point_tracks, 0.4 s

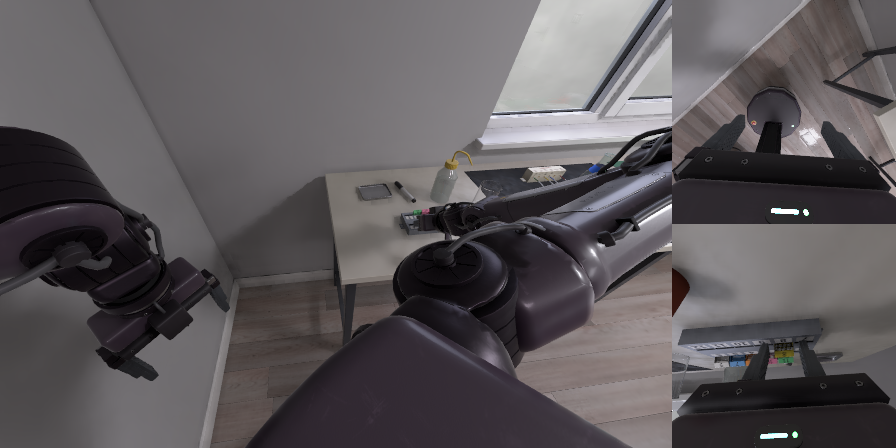R 293 -4 815, -8 3 100, -99 8 -8, 42. L -224 168 372, 0 72 70, 57 -57 59, 110. Base. Camera 1466, 0 -72 -70
0: (441.4, 220.5, 0.695)
1: (432.0, 221.1, 0.817)
2: (414.0, 222.7, 0.812)
10: (145.1, 292.7, 0.288)
11: (223.7, 301.2, 0.410)
12: (143.5, 373.4, 0.334)
base: (0.000, 0.000, 0.000)

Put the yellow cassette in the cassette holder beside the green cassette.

0: (445.1, 213.9, 0.673)
1: (434.8, 215.5, 0.795)
2: (416.4, 217.1, 0.790)
10: (145.3, 292.4, 0.288)
11: (223.8, 301.1, 0.410)
12: (143.6, 373.2, 0.334)
